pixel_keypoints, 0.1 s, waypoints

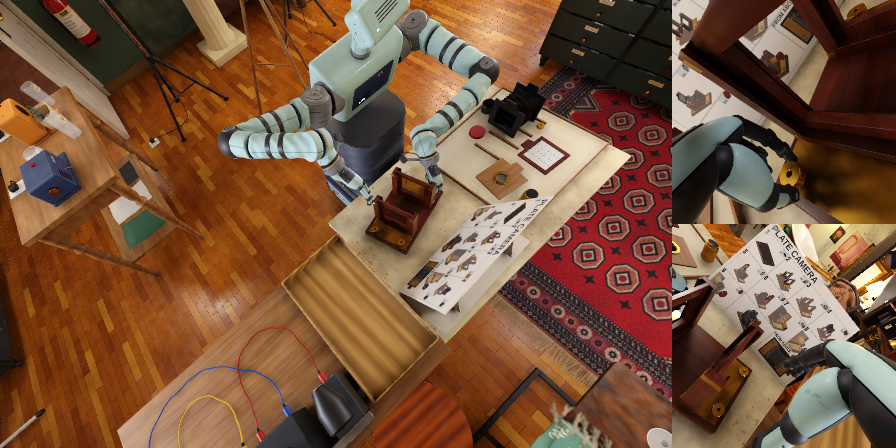R 64 -94 903, 20 40 89, 75 52 -40, 81, tips 13 -10 103, 18 89 104, 3 90 105. L 350 -126 1091, 20 40 89, -43 -78 45, 7, tips 4 -28 104, 20 -56 105, 6 -38 58. Base. Camera 1037, -20 -40 -89

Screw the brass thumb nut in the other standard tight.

R514419501508440501533464501 L598420499591441502598453497t497504500i503497500m500500499 B500501500
